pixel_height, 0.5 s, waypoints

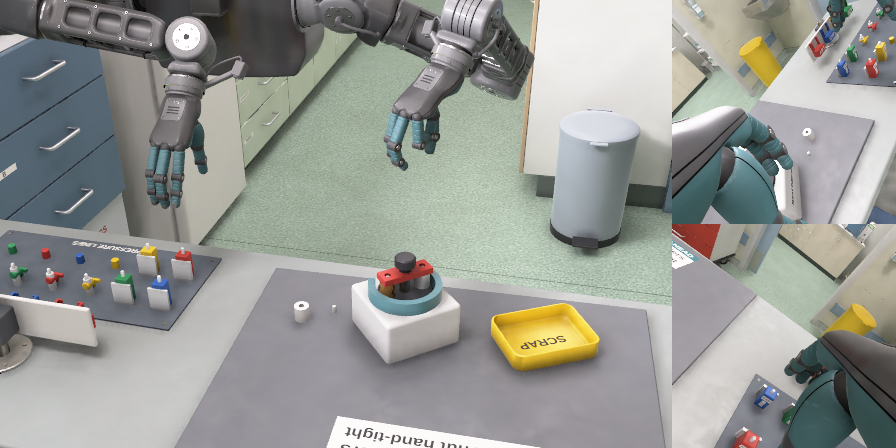R -258 576 1130, 0 100 0, -27 0 -96, 96, tips 15 -12 123, 21 106 124, 4 106 125, -13 107 122. L 105 528 1116, 0 100 0, 74 0 67, 51, tips 15 -14 124, 24 -78 125, 6 -82 125, -10 -41 66. Camera 753, -2 50 86, 100 3 0

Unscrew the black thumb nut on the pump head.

R187182177 L411176211500588500477t501489499i499507500m500510499r500500499
